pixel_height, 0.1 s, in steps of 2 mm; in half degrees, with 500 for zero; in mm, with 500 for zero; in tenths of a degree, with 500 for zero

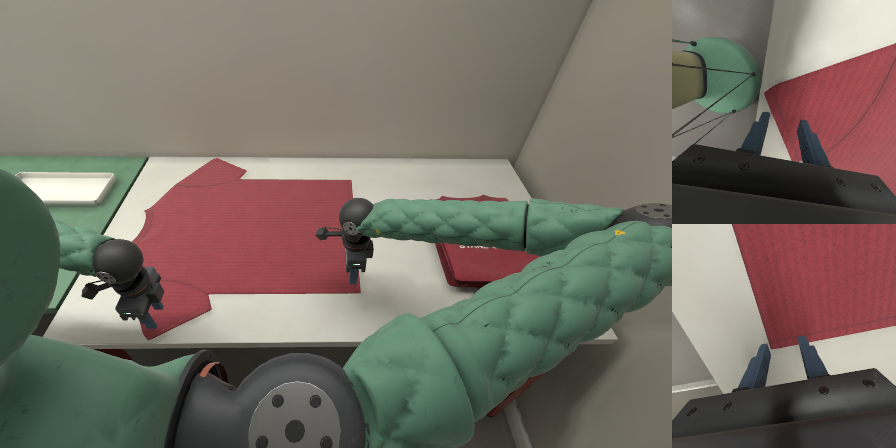R 62 767 565, -1 100 0, -3 0 100, 40. L -420 768 431, 0 100 0, -3 0 100, 40. Base. Camera 1625, 2 72 70, 100 -2 0

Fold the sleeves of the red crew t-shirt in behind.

R351273425 L154316424 B500500500
